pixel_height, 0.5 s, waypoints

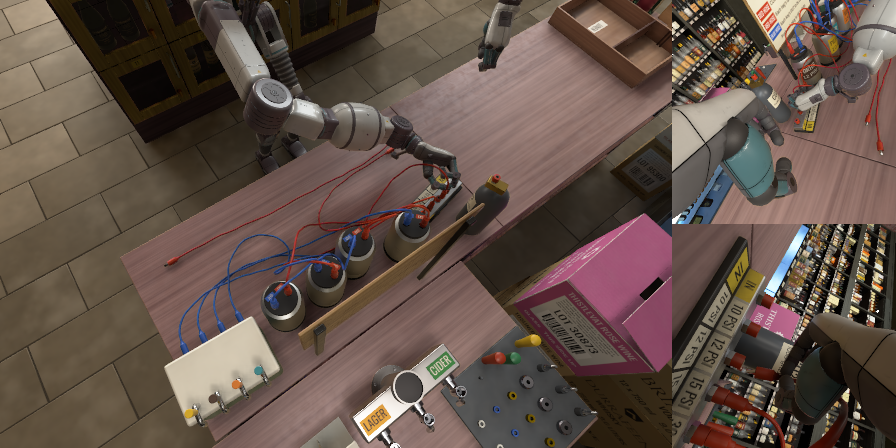R 409 1056 597, 22 13 -97, 98 -4 22, 0, tips 24 47 133, 28 66 136, 9 56 79. L 495 862 943, 0 100 0, 11 0 99, 11, tips 24 -36 133, 26 -80 135, 9 -55 93. Base. Camera 1184, 4 91 40, 100 -4 0

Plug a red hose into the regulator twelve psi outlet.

R448190122506500492501t501509495i502490494m500500501 L480062323500500500499t500500500i500500500m499500499
